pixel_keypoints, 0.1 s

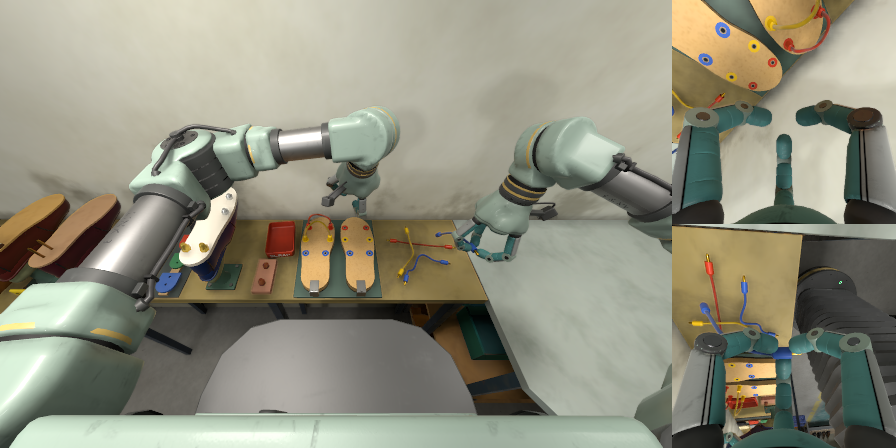R 302 59 497, -10 72 68, -46 58 -68, 14, tips 0 -15 132, 13 7 132, -14 7 132. L 43 -71 578, -4 28 96, -96 -28 4, 29, tips 0 22 133, 19 -12 132, -19 -11 133. Base. Head 0 49. Camera 581, 0 -66 -75

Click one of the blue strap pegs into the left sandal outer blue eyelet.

R653476505617530502617539520t500501499i496499498m505498497 L521426499508454502525462500t500500500i500501500m499500500 B500500500
